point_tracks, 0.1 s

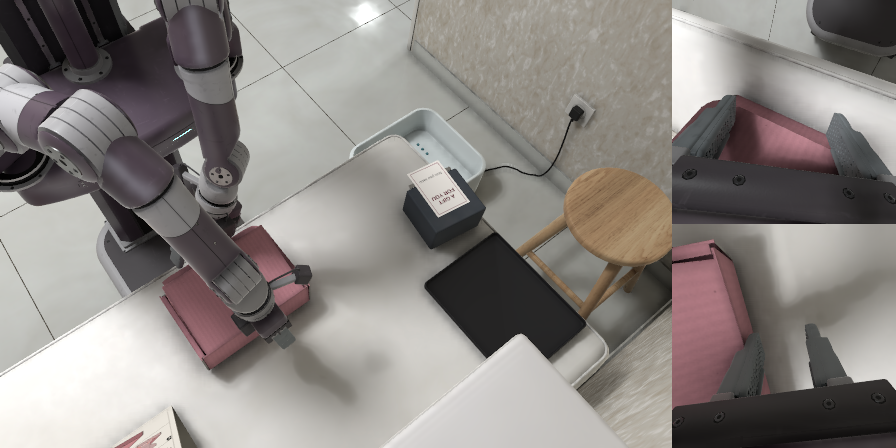R -102 187 1027, 21 50 84, 59 62 -52, 44. L -252 45 1086, -34 64 69, 67 -35 66, 94. Base. Camera 1754, 2 -48 -88
0: (255.3, 302.6, 0.926)
1: (267.9, 315.9, 1.044)
2: (287.2, 341.7, 1.011)
10: (212.8, 204.5, 1.003)
11: (224.4, 236.2, 1.123)
12: (174.2, 259.0, 1.048)
base: (0.000, 0.000, 0.000)

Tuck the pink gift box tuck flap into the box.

0: (254.8, 301.5, 0.927)
1: (267.1, 314.5, 1.045)
2: (286.6, 340.8, 1.012)
10: (211.4, 201.4, 0.979)
11: (225.6, 234.9, 1.099)
12: (172.0, 256.1, 1.027)
